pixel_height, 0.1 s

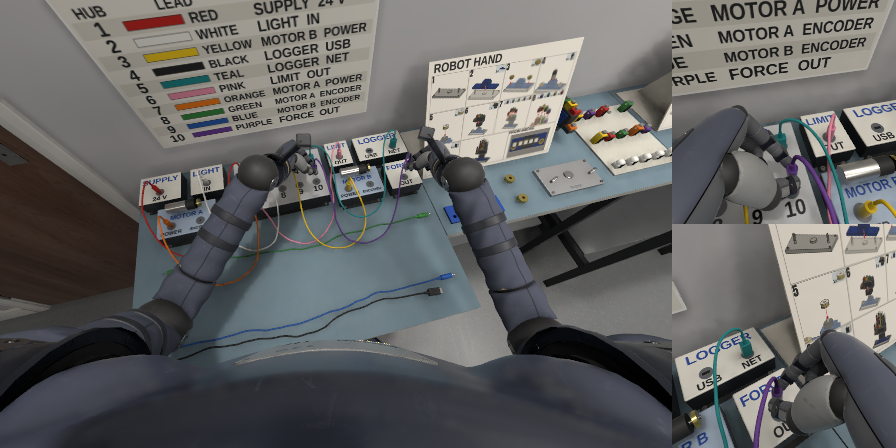R 195 564 465, -47 82 33, 58 0 81, 2, tips 15 35 124, 16 58 126, 7 45 63, -10 43 56, -22 42 51. L -61 562 451, 54 82 19, 33 0 -94, 2, tips 14 -33 125, 16 -56 126, 6 -45 64, -10 -43 56, -22 -42 51. Base. Head 0 63. Camera 666, 0 89 45, 100 0 0

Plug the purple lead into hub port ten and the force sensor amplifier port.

R409165091500500500498t502508498i501492497m500500501r500499500l500500500 L312170088500500500498t502490497i501509497m500500500r500500500l500500500 B500500500
